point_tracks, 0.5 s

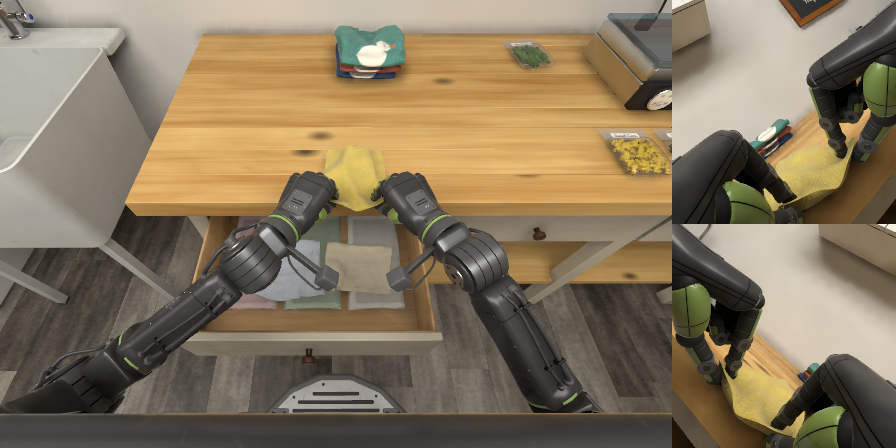R 78 -45 593, -30 -4 95, -37 -92 -15, 0, tips 15 36 125, 16 52 126, 7 44 65, -9 40 58, -21 40 52. L -6 -46 592, 30 -5 95, -35 92 16, 0, tips 16 -37 125, 17 -53 126, 6 -43 66, -10 -40 59, -21 -40 53. Base. Head 0 56. Camera 1327, 0 -55 -83
0: (409.8, 196.8, 0.478)
1: (378.3, 204.2, 0.594)
2: (374.6, 194.4, 0.591)
3: (0.015, 0.036, 0.125)
4: (0.016, 0.052, 0.126)
5: (0.007, 0.044, 0.065)
6: (-0.009, 0.040, 0.058)
7: (-0.021, 0.040, 0.052)
10: (306.9, 196.3, 0.478)
11: (329.7, 203.4, 0.593)
12: (333.4, 193.5, 0.590)
13: (0.016, -0.037, 0.125)
14: (0.017, -0.053, 0.126)
15: (0.006, -0.043, 0.066)
16: (-0.010, -0.040, 0.059)
17: (-0.021, -0.040, 0.053)
base: (0.000, 0.000, 0.000)
head: (-0.001, 0.977)

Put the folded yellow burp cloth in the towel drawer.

0: (415.0, 187.0, 0.462)
1: (382.0, 198.8, 0.578)
2: (377.9, 188.7, 0.575)
3: (0.017, 0.056, 0.117)
4: (0.020, 0.032, 0.117)
5: (0.007, 0.045, 0.063)
6: (-0.010, 0.042, 0.056)
7: (-0.021, 0.041, 0.051)
10: (302.1, 186.7, 0.461)
11: (326.3, 198.5, 0.576)
12: (330.3, 188.3, 0.574)
13: (0.017, -0.059, 0.117)
14: (0.020, -0.031, 0.117)
15: (0.006, -0.044, 0.063)
16: (-0.011, -0.042, 0.056)
17: (-0.022, -0.042, 0.051)
head: (0.000, 0.977)
